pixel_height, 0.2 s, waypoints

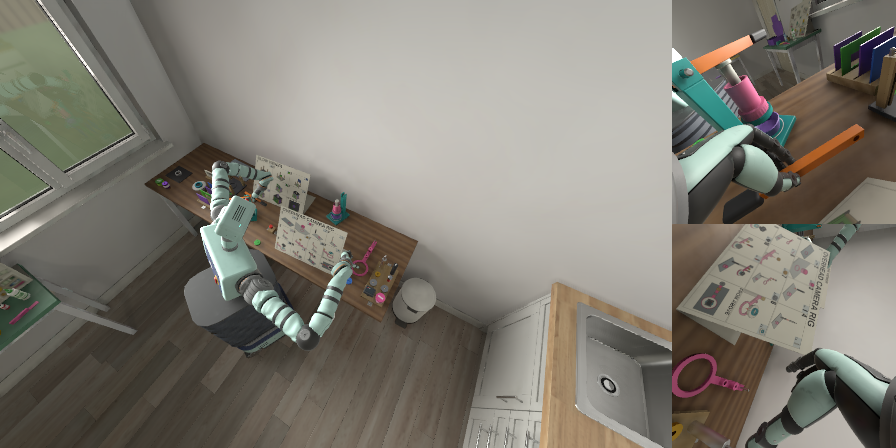R 107 1122 579, 64 71 28, -41 2 91, 61, tips 13 -10 103, 13 89 104, 5 37 62. L -537 1315 1142, -25 94 25, 51 -9 86, 7, tips 12 -30 105, 19 -49 106, 3 -50 105. Base. Camera 1370, 1 82 58, 100 -2 0

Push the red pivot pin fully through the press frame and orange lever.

R351255259491479477501t500500500i500500500m500500500 L255198056500500500493t503485495i499511496m500504498 B500500500
